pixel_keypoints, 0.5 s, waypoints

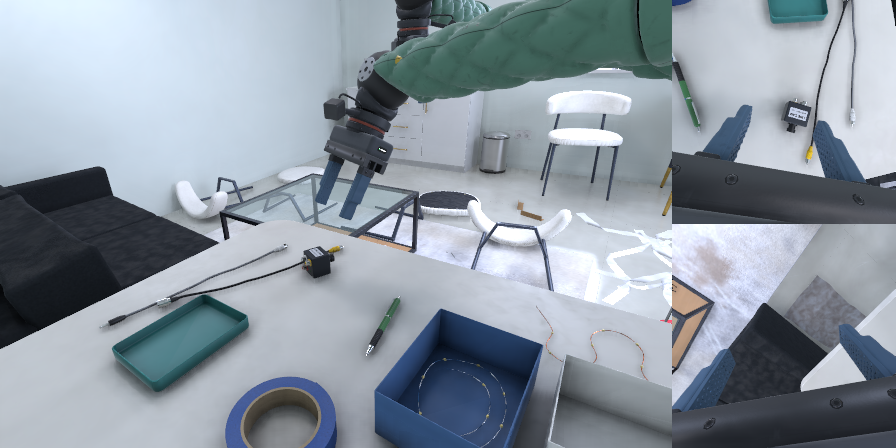R 173 -295 870, 5 91 41, 24 39 -89, 110. L -2 -33 627, -38 91 16, -54 -36 76, 66. Camera 364, -5 -91 -41

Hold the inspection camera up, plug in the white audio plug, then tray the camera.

R576220499563303499587310499 L515407567477489564499514564
